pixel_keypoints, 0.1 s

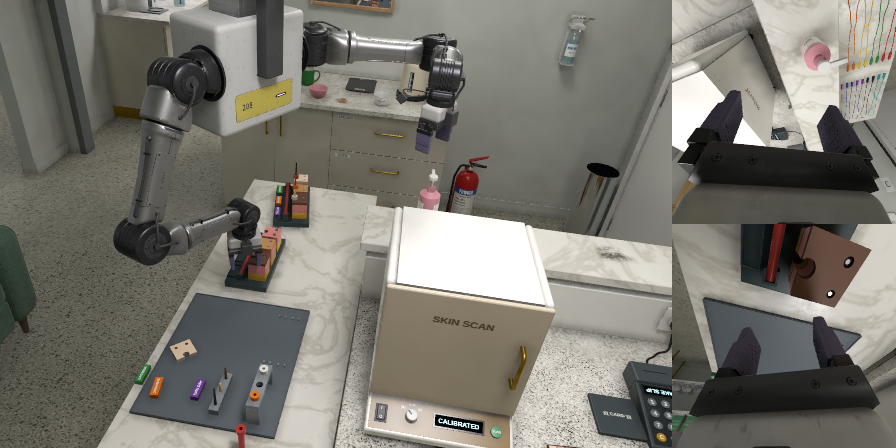R -274 113 1604, -7 83 56, 95 -12 28, 66. L 251 -214 1376, -7 83 56, 62 -41 68, 94. Base. Camera 1134, 7 -83 -56

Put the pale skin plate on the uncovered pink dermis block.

R403514488389568484419557493 L604309500 B500500500
